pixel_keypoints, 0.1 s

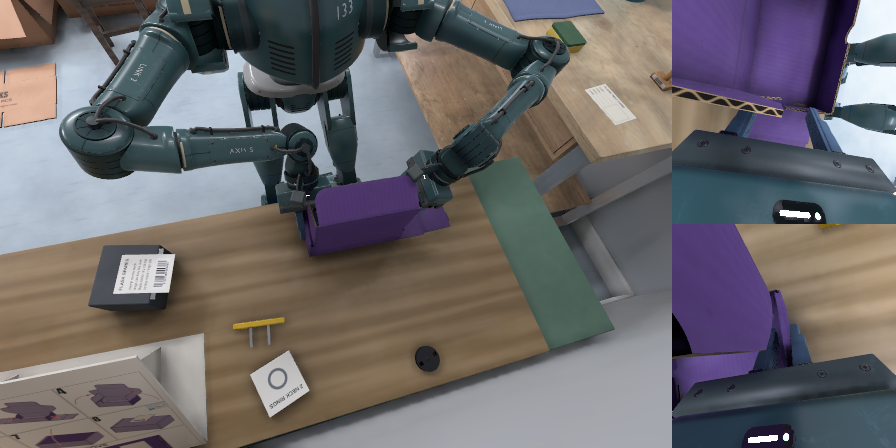R -61 20 694, 6 84 55, -97 17 -17, 18. L 145 -52 702, -47 41 78, -20 -91 36, 65. Base. Camera 1463, 8 -38 -92

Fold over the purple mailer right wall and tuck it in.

R463442498476511498464515500 L598427511557446509566491513 B500500500
